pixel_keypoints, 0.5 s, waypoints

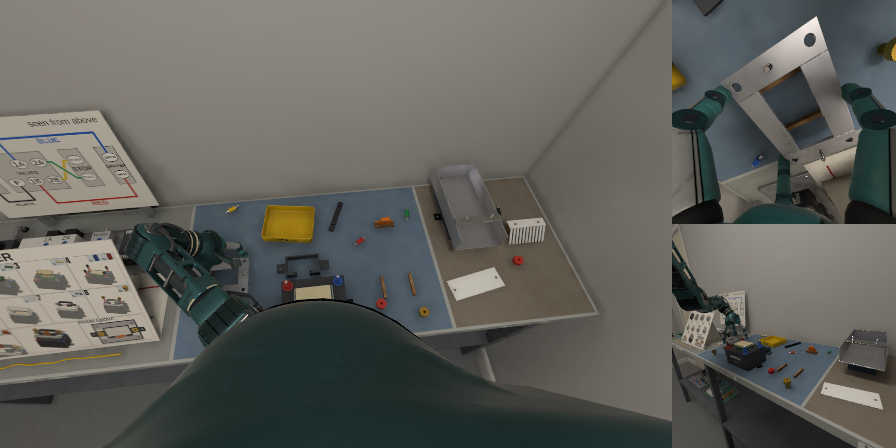R -309 121 825, 0 51 86, -81 51 -30, 131, tips 0 -72 154, 68 39 153, -61 35 155. Base. Camera 1688, 0 -52 -86

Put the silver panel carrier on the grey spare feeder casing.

R391516476416499489368536497t500504500i488493503m507496501 B500500500
